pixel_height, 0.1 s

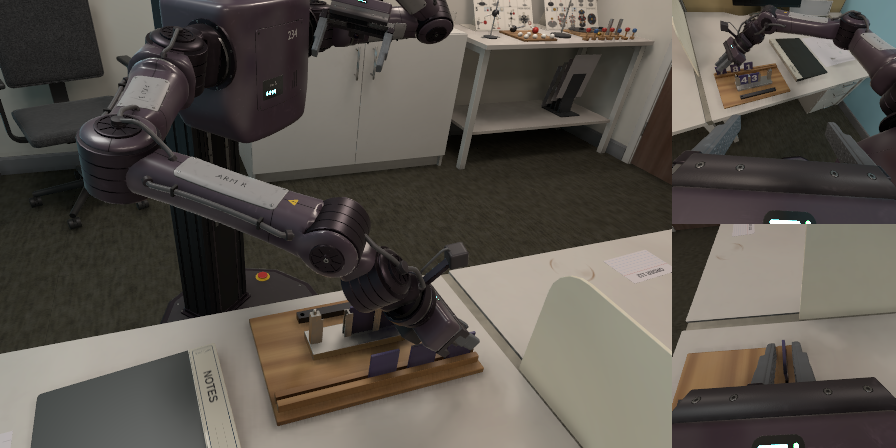R 217 508 508, 71 66 25, 33 0 -94, 20. L 34 221 913, -21 61 -76, -98 -13 17, 110. Base. Camera 575, 3 54 84, 100 -6 0

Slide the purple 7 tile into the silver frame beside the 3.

R463334064500500500500 L347055354 B500500500
